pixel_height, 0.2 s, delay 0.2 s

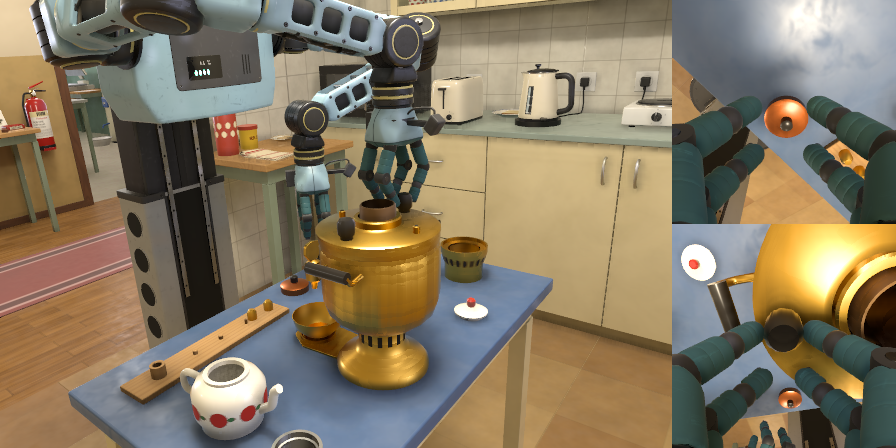R 78 220 764, 0 100 0, -76 0 -64, 23, tips 18 -20 131, 19 20 131, -19 15 131, -19 -16 131. L -64 344 985, 0 100 0, 18 0 -98, 28, tips 19 22 131, 19 -22 131, -19 -22 131, -19 22 131. Base. Camera 476, -2 33 95, 100 6 0

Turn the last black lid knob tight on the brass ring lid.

R394193256500500500481t500515494i500477490m500478490r500521490 L314226131500500500499t500500500i500500500m500500500r500500500 B500500500
